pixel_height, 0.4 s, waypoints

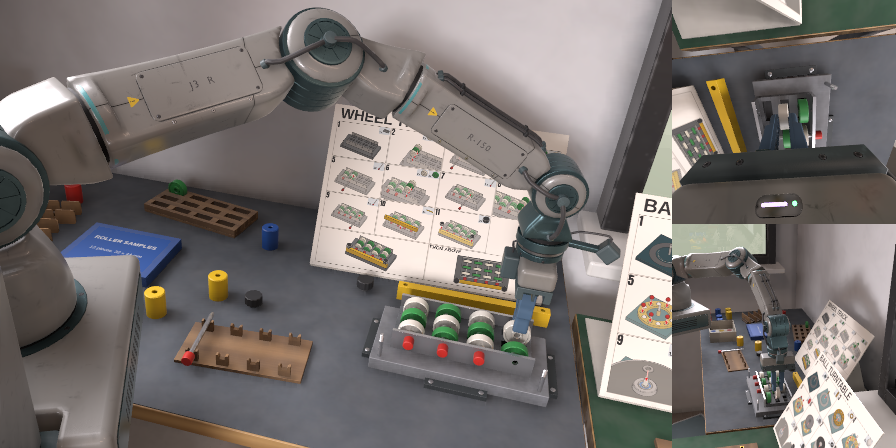R 315 566 736, 1 100 0, -25 1 -97, 13. Base. Camera 648, 3 50 87, 100 -7 0

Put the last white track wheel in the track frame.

R521321080500500500493 B500500500
